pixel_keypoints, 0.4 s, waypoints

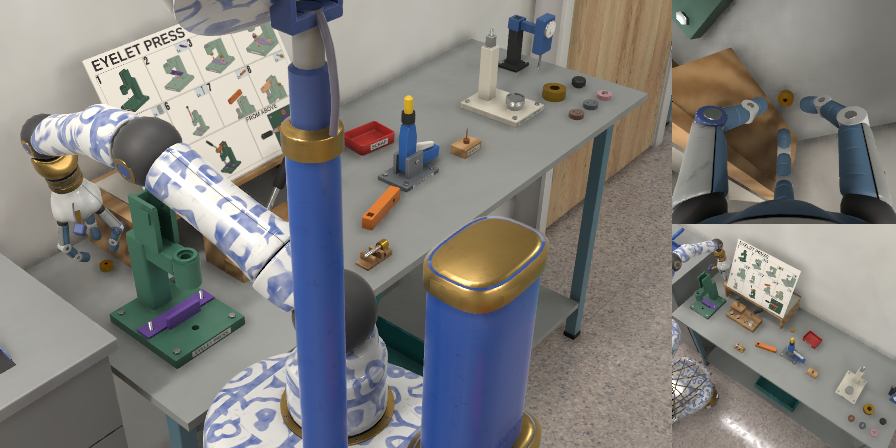R -432 37 1680, 17 72 68, -96 -2 26, 43, tips 0 -30 146, 26 14 147, -25 15 147. Base. Camera 1033, -2 -83 -56

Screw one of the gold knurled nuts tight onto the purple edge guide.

R244474515280546515254544513t500505500i495497500m505496500
